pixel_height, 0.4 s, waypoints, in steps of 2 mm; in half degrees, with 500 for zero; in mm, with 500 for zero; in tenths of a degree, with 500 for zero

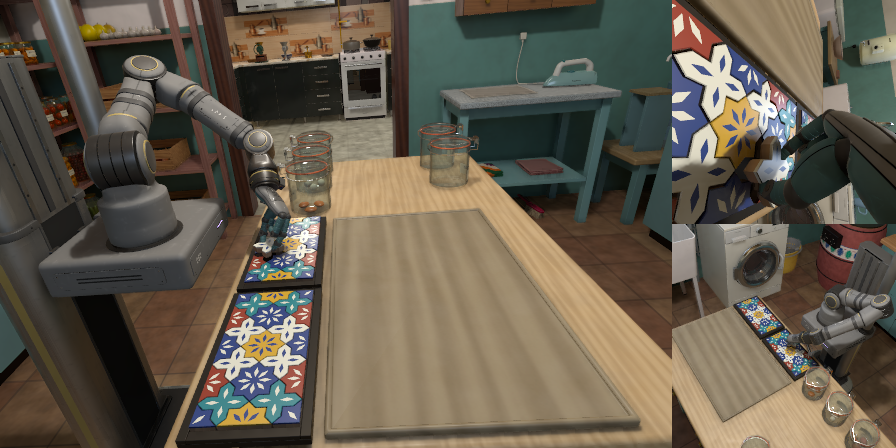R -173 395 732, -35 87 -35, 70 -1 -72, 16, tips 12 20 104, 12 58 106, 5 38 53. Base. Camera 1223, -4 44 90, 100 8 0

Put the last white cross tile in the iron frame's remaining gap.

R268242414500500500485t500511497i501489498m500500500 B500500500
